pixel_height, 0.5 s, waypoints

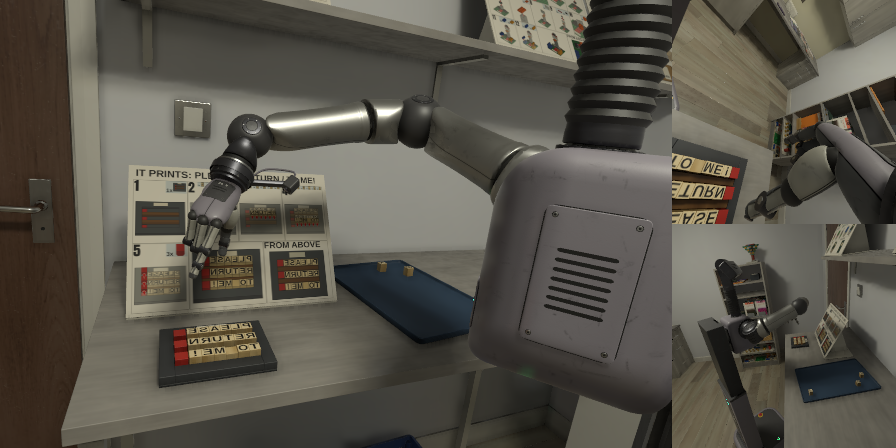R -163 203 552, -17 98 3, -13 0 -99, 59, tips 13 -10 103, 13 85 105, 5 36 63, -8 33 56. Base. Camera 379, 2 23 97, 99 -10 0

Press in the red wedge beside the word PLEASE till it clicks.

done
